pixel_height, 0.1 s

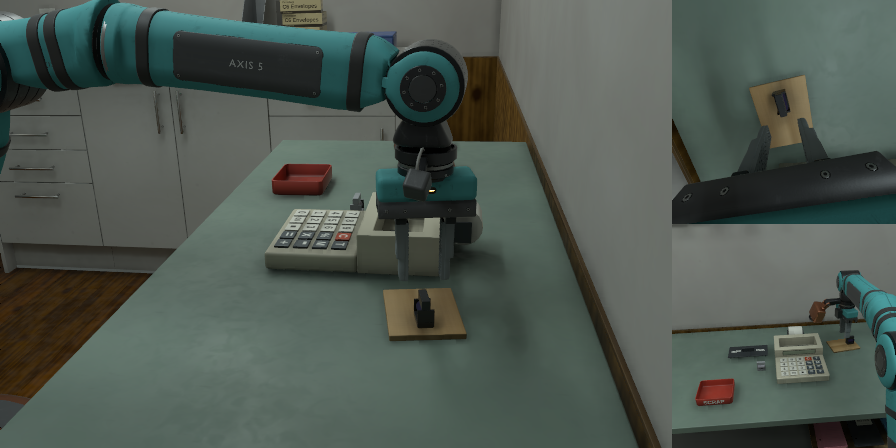R 94 346 746, 0 100 0, -100 0 0, 38. Camera 412, -1 36 93, 100 3 0

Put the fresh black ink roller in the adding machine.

R424280059500498500500
